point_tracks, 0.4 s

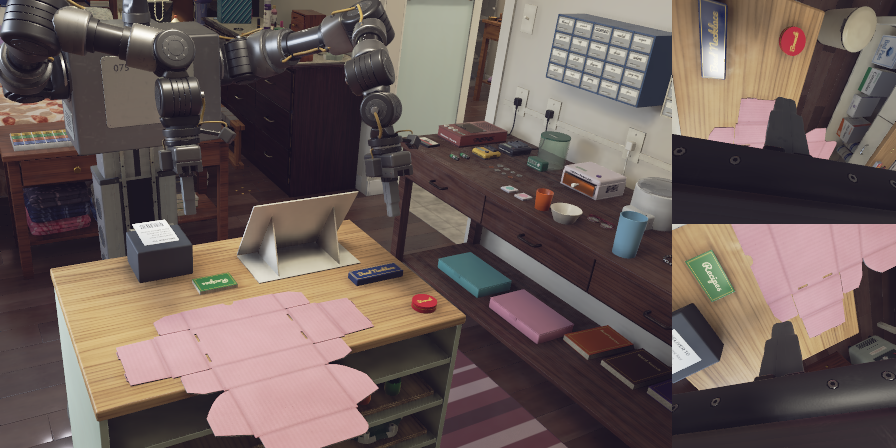R -277 -30 1290, 6 98 21, 35 18 -92, 0. L 119 -28 1409, 13 98 17, 47 9 -88, 0. Base. Camera 771, 7 -90 -43
0: (182.1, 143.9, 1.264)
1: (188.0, 206.3, 1.299)
2: (189.6, 207.9, 1.281)
10: (385.4, 151.9, 1.389)
11: (394.9, 209.8, 1.400)
12: (389.7, 209.1, 1.418)
base: (0.000, 0.000, 0.000)

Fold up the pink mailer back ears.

0: (173.4, 182.7, 1.188)
1: (184.9, 249.3, 1.211)
2: (178.8, 251.3, 1.192)
10: (368.4, 183.3, 1.336)
11: (377.2, 243.8, 1.338)
12: (378.8, 242.1, 1.358)
